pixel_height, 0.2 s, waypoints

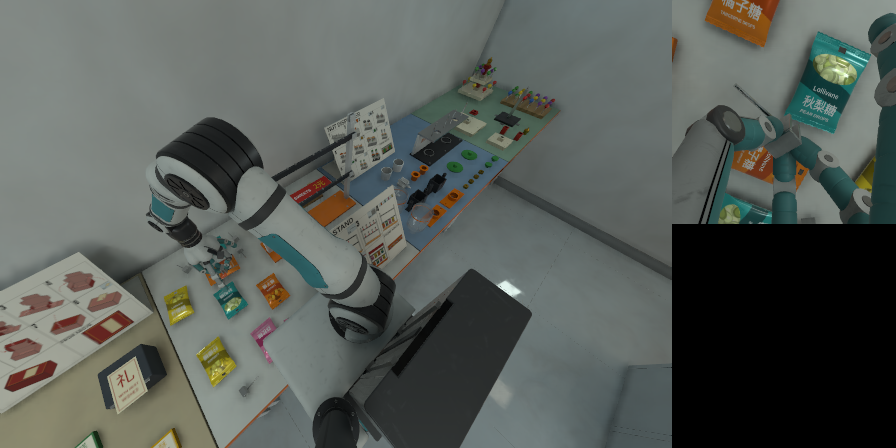R -390 718 319, 20 97 -14, -97 17 -19, 11, tips 0 -15 145, 89 -29 145, 7 10 146, -7 11 146, -89 -29 145. Base. Camera 863, 0 82 57, 100 0 0

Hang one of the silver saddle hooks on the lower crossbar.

R221266145500500500489t500515491i500500499m493489492r506489493l500500500 B456472498
